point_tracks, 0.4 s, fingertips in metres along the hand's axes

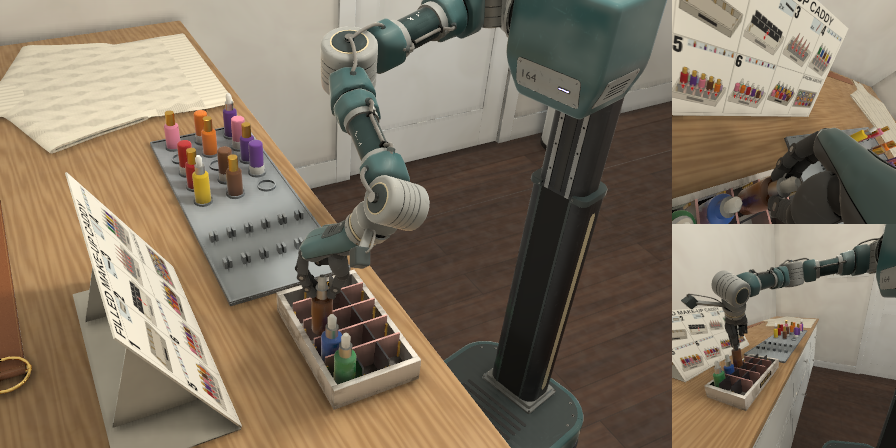R -21 106 1140, -2 77 63, -93 -24 26, 13, tips 15 33 124, 24 61 125, 6 61 126, -10 43 56, -22 42 51. Base. Camera 913, 2 -80 -60
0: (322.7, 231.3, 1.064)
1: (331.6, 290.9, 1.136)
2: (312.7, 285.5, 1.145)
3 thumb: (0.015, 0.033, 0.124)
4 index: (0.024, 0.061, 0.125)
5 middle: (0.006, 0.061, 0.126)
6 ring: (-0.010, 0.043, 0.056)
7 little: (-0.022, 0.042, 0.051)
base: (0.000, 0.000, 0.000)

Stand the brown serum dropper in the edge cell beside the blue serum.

0: (322.4, 250.9, 1.087)
1: (327.4, 307.1, 1.160)
2: (316.2, 303.8, 1.165)
3 thumb: (0.016, 0.048, 0.120)
4 index: (0.023, 0.053, 0.123)
5 middle: (0.006, 0.053, 0.122)
6 ring: (-0.010, 0.042, 0.056)
